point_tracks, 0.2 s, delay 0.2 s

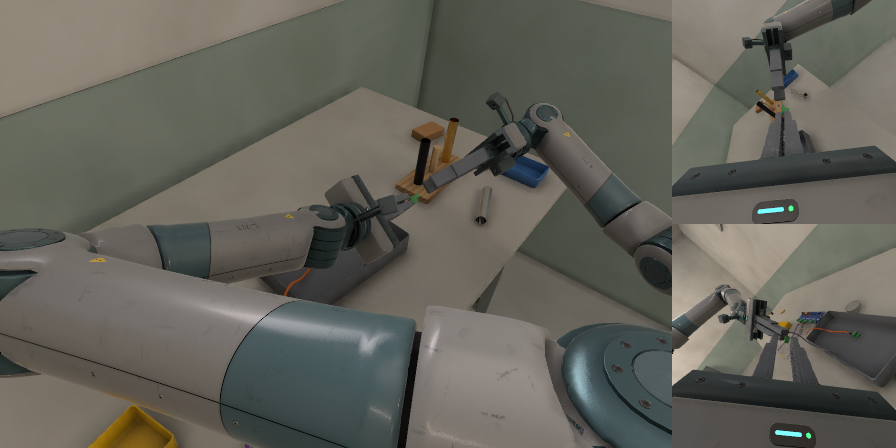R 181 -76 853, -86 46 -24, -16 21 96, 23. L 119 -37 829, 56 -21 80, 50 85 -13, 4. Camera 759, 3 -74 -67
0: (484.1, 154.3, 0.883)
1: (437.8, 178.1, 0.833)
2: (429.2, 185.0, 0.874)
10: (367.8, 215.4, 0.733)
11: (405.2, 207.7, 0.828)
12: (398.3, 196.5, 0.831)

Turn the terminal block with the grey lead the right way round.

0: (480.6, 155.9, 0.888)
1: (434.9, 180.0, 0.837)
2: (426.6, 187.3, 0.879)
10: (368.0, 215.5, 0.733)
11: (405.0, 206.9, 0.828)
12: (399.1, 197.5, 0.830)
